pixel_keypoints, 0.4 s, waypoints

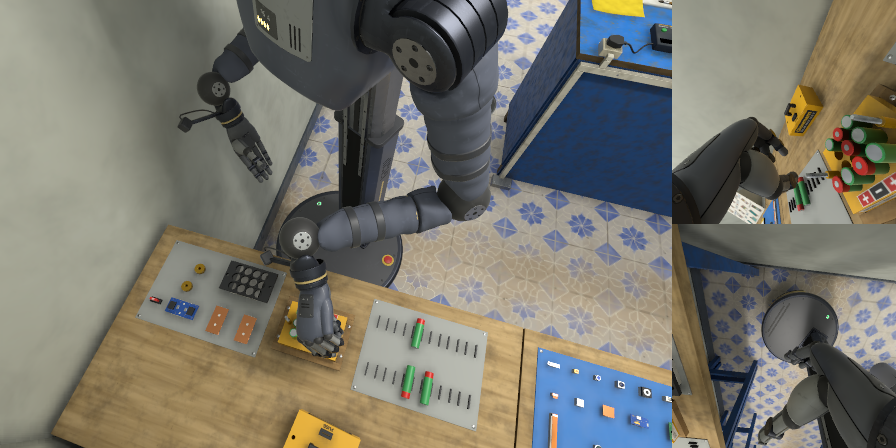R -193 -135 929, 62 79 2, -20 13 97, 96, tips 15 -12 123, 21 106 124, 4 106 125, -13 107 122, -28 104 102. L -3 227 696, 53 61 59, 31 -79 53, 14, tips 15 -26 125, 15 -68 126, 6 -43 74, -10 -40 66, -22 -39 59. Base. Camera 847, -1 -44 -90

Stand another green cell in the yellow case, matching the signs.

R396366500 L509641471527675492529696490t500500500i500500500m500500500r500500500l501500500 B500500500
